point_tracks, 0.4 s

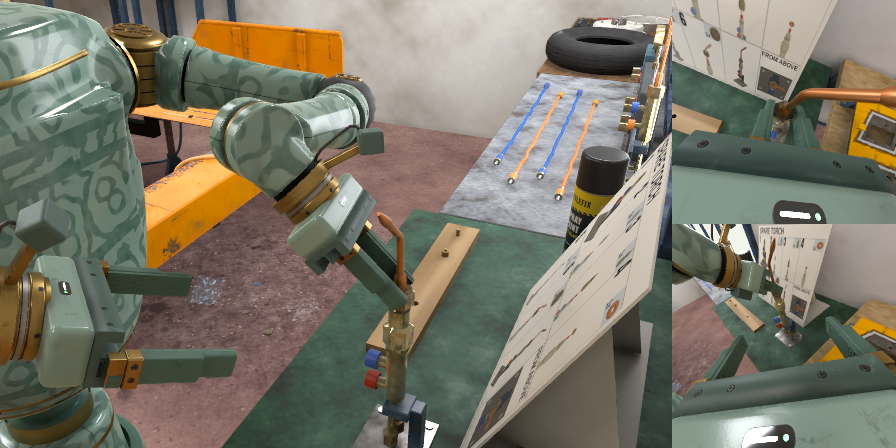R -117 80 515, 82 11 56, 47 42 -78, 110. L 63 66 644, 68 71 16, -28 46 -84, 26. Base. Camera 602, -1 -88 -48
0: (37.6, 315.2, 0.448)
1: (173.8, 280.8, 0.566)
2: (219.7, 365.6, 0.464)
10: (316.9, 203.3, 0.625)
11: (391.2, 298.3, 0.625)
12: (399.8, 274.4, 0.664)
base: (0.000, 0.000, 0.000)

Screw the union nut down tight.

0: (37.5, 316.0, 0.448)
1: (173.9, 281.4, 0.565)
2: (219.8, 366.4, 0.464)
10: (347.8, 185.9, 0.661)
11: (382.4, 294.5, 0.633)
12: (412.2, 280.2, 0.656)
base: (0.000, 0.000, 0.001)
